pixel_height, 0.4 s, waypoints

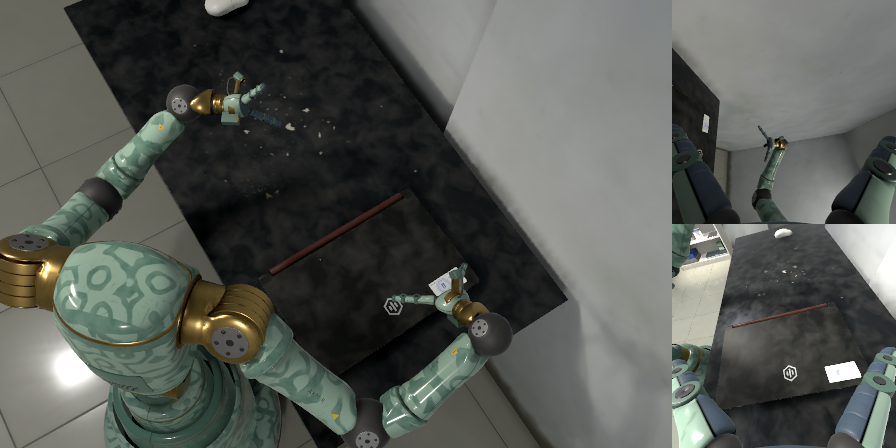R 237 1139 401, -43 55 71, 89 11 45, 83, tips 0 -73 79, 0 71 82. L -27 1071 692, 98 -16 -10, -17 -98 -11, 83, tips 0 73 79, 0 -73 80. Camera 1382, 6 91 40, 100 -7 0

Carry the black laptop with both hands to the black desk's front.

R422300176495493490500t500499500i500501498 L301139234451496498500t500500500i500501501
